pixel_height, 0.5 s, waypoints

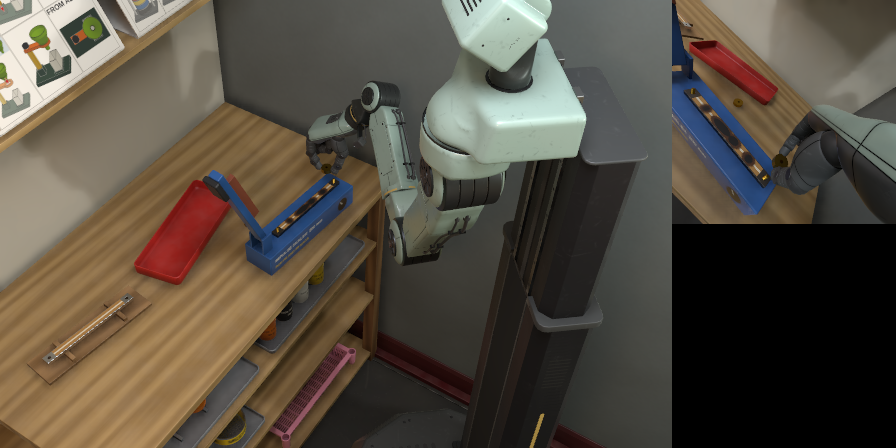R -20 1415 1538, 0 100 0, -93 0 38, 10, tips 19 36 149, 21 77 150, 8 54 76, -13 51 68. Base. Camera 1531, 0 73 69, 100 0 0

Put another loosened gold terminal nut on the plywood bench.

R296160084500511500490t500509497i501491497m500499502r500500501
